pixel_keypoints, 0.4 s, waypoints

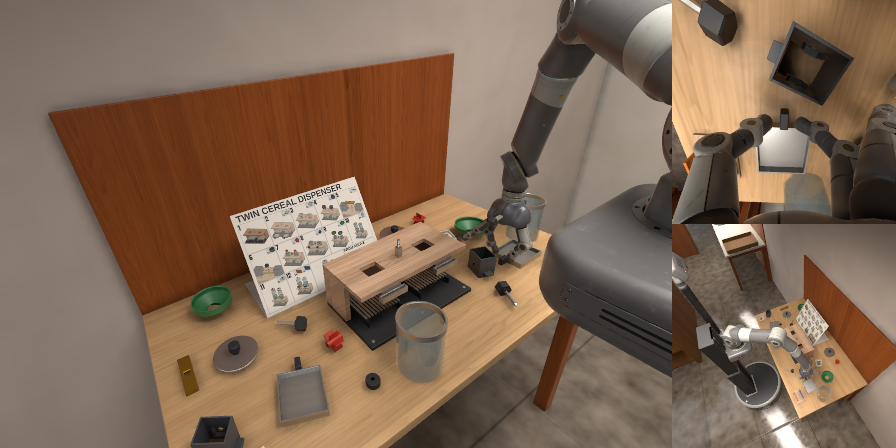R 516 82 1064, 8 88 48, -55 -36 75, 29, tips 0 -28 175, 30 118 163, 0 25 178, -30 120 161. Base. Camera 678, -8 -87 -48

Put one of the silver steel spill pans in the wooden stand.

R669497514673553510655541516t500501500i500507494m500501500r500505496 B500500500
